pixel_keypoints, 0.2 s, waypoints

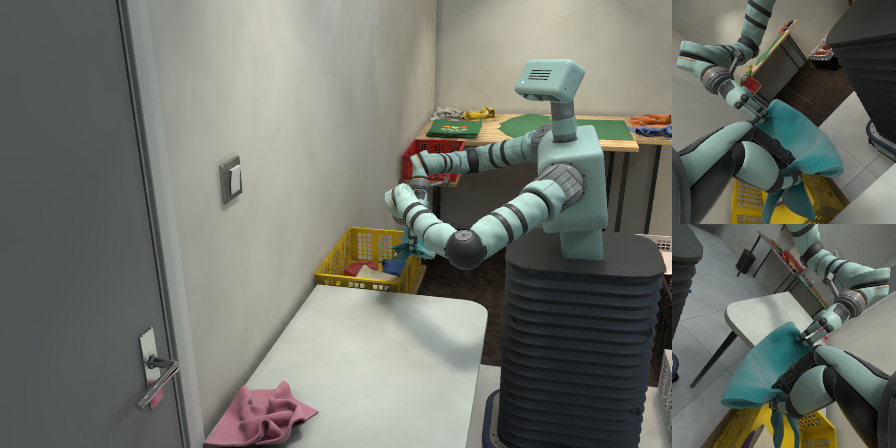R 263 9 2008, 2 95 33, -29 32 -90, 2, tips 9 28 105, 16 42 105, 3 43 104. L 222 61 1876, 5 92 39, -28 39 -88, 4, tips 13 -26 105, 18 -42 106, 4 -43 104. Base. Camera 997, -3 -93 -36

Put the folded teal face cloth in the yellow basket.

R584448499584502498582504502t506523492i501486494m501494497 L575473499574532502575528498t503475491i497515493m500506497 B500464500
